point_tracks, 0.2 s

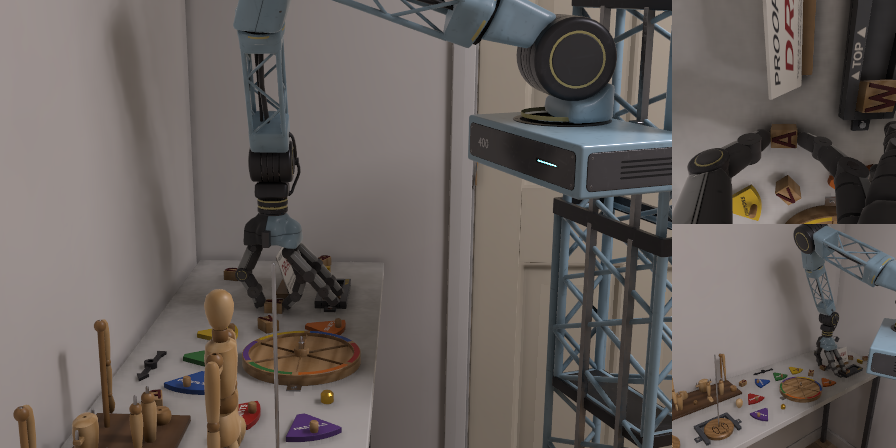R -124 147 1931, 0 97 24, 99 4 -16, 33, tips 0 -30 176, 30 124 157, 0 27 178, -30 125 157. Camera 647, -1 -97 -25
0: (272.2, 238.6, 1.902)
1: (260.1, 295.8, 1.935)
2: (286.2, 297.2, 1.927)
3: (0.000, -0.030, 0.176)
4: (0.030, 0.124, 0.157)
5: (0.000, 0.027, 0.178)
6: (-0.030, 0.125, 0.157)

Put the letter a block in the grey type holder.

0: (272.3, 238.6, 1.902)
1: (264.1, 296.0, 1.934)
2: (282.2, 297.0, 1.928)
3: (0.000, -0.024, 0.174)
4: (0.030, 0.117, 0.163)
5: (0.000, 0.016, 0.175)
6: (-0.030, 0.119, 0.162)
